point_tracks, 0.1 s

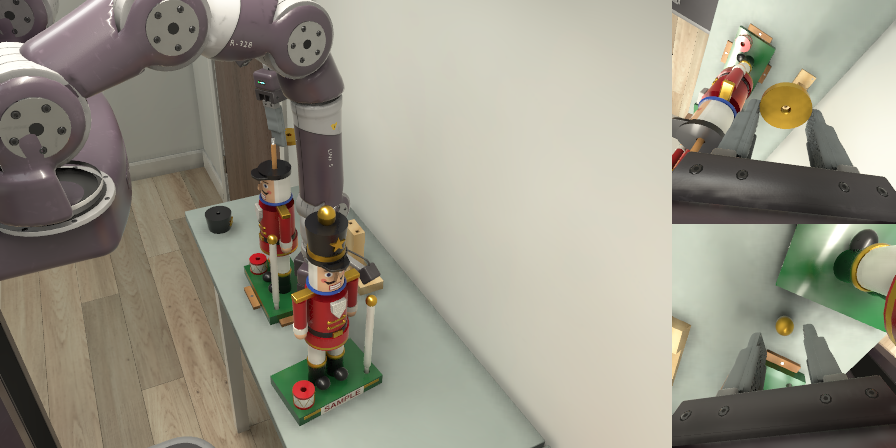R -22 153 1014, -1 81 58, -41 53 -74, 42. L -79 -165 1060, 10 85 51, 69 -43 58, 52. Base. Camera 780, 1 -81 -59
0: (322.1, 257.3, 0.944)
1: (329.7, 300.2, 1.037)
2: (314.2, 323.3, 0.991)
10: (281.1, 66.1, 0.998)
11: (305.5, 125.2, 1.080)
12: (276.3, 138.8, 1.039)
base: (0.000, 0.000, 0.000)

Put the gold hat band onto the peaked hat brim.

0: (322.0, 257.2, 0.944)
1: (329.7, 300.1, 1.037)
2: (314.2, 323.2, 0.990)
10: (275.1, 51.4, 0.941)
11: (300.2, 115.7, 1.021)
12: (270.6, 128.6, 0.982)
